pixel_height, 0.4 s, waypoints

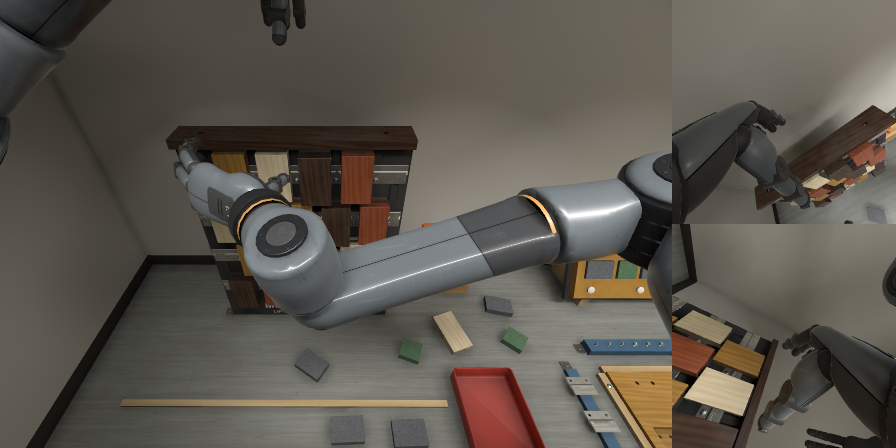R -135 235 388, 3 15 99, -99 -14 5, 96, tips 17 -13 122, 29 106 123, 6 107 125, -18 107 121. L -65 69 489, 0 100 0, -2 0 -100, 96, tips 17 13 122, 29 -106 123, 6 -107 125, -18 -107 121. Base. Head 0 40. Camera 761, 0 64 77, 100 0 0

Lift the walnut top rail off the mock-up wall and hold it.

R249219442r500500500 L291090608 B500500500
